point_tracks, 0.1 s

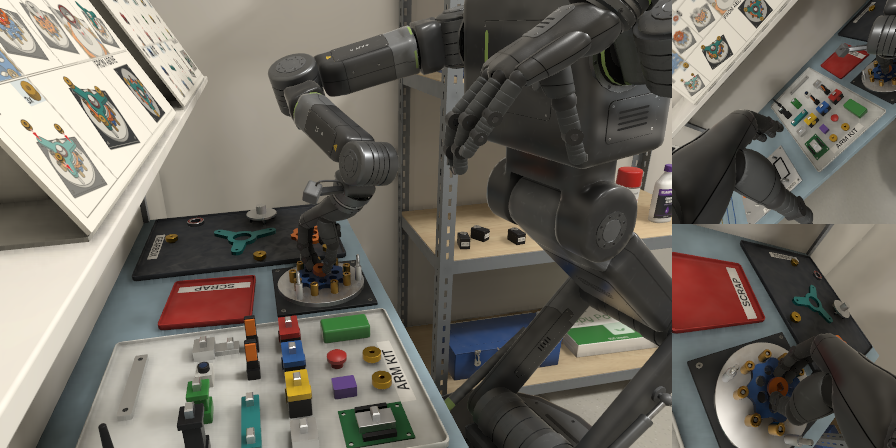R -27 72 905, 4 94 34, -70 -22 68, 17, tips 16 32 123, 24 65 126, 6 65 125, -10 41 61, -21 40 55. L 177 -68 499, 5 92 38, 100 -3 -4, 96, tips 15 12 123, 21 -106 124, 4 -106 125, -13 -107 122, -28 -104 102. Base. Camera 1185, -4 -93 -38
0: (316.6, 199.0, 0.864)
1: (327.0, 266.4, 0.892)
2: (312.8, 260.7, 0.917)
3: (0.016, 0.032, 0.123)
4: (0.024, 0.065, 0.126)
5: (0.006, 0.065, 0.125)
6: (-0.010, 0.041, 0.061)
7: (-0.021, 0.040, 0.055)
10: (526.8, 22.8, 0.454)
11: (575.5, 151.5, 0.497)
12: (455.7, 156.3, 0.502)
13: (0.015, 0.012, 0.123)
14: (0.021, -0.106, 0.124)
15: (0.004, -0.106, 0.125)
16: (-0.013, -0.107, 0.122)
17: (-0.028, -0.104, 0.102)
base: (0.000, 0.000, 0.000)

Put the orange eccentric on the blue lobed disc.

0: (317.6, 199.8, 0.863)
1: (326.8, 267.1, 0.892)
2: (314.6, 261.5, 0.916)
3: (0.016, 0.034, 0.124)
4: (0.023, 0.062, 0.125)
5: (0.006, 0.064, 0.125)
7: (-0.021, 0.040, 0.056)
10: (526.8, 22.8, 0.454)
11: (575.6, 151.6, 0.497)
12: (455.8, 156.4, 0.502)
